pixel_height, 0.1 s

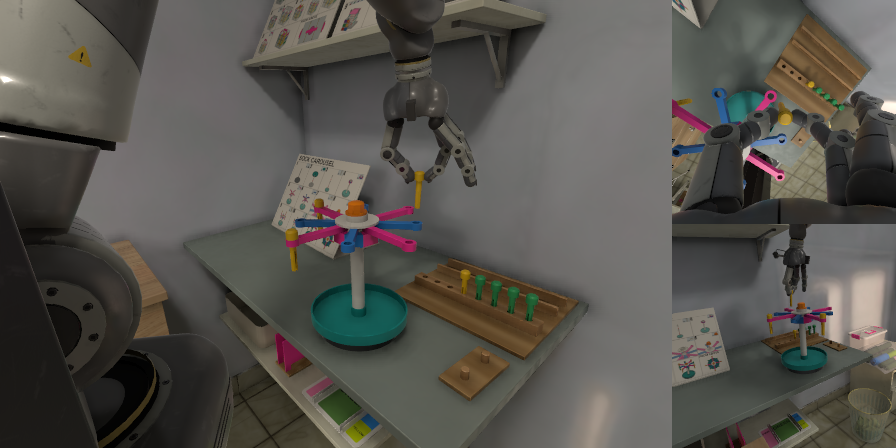R 158 133 677, 14 97 21, 95 -6 -31, 14, tips 0 -19 175, 30 95 176, 0 19 177, -30 95 176. Base. Camera 444, -1 33 94, 100 4 0

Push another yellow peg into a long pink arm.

R410166318496507502486t500525488i500501499m500460478r500500500 B500500500
